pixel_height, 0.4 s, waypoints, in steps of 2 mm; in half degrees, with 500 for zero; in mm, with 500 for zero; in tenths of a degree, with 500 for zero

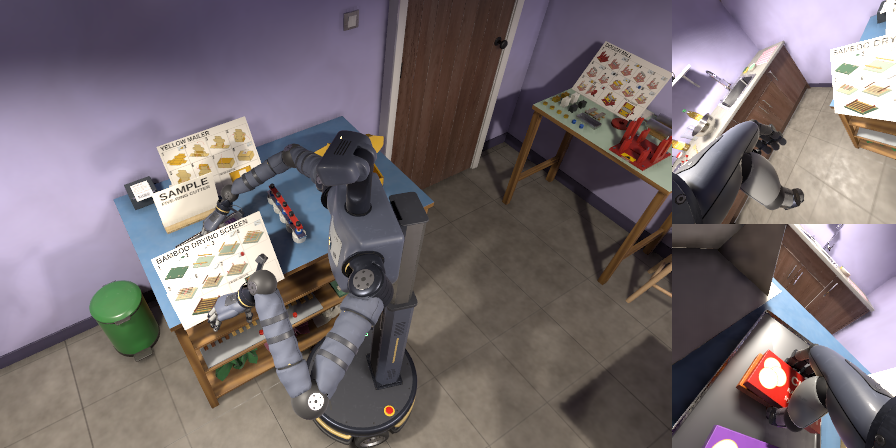R -502 1555 1332, 0 100 0, -77 0 -64, 53, tips 16 13 124, 21 81 125, 4 81 125, -13 81 122, -28 90 109. L -291 1195 726, 0 100 -1, 100 0 -4, 69, tips 15 -5 124, 21 -89 125, 4 -89 125, -13 -90 122, -27 -89 109. Base. Camera 2397, 0 74 67, 100 0 0

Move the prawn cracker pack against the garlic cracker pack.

R217231440500498500485t500515498i500491499m500495499r500499500l500500500 L233318601t500501500m500499501r500501500l499497499 B500500500
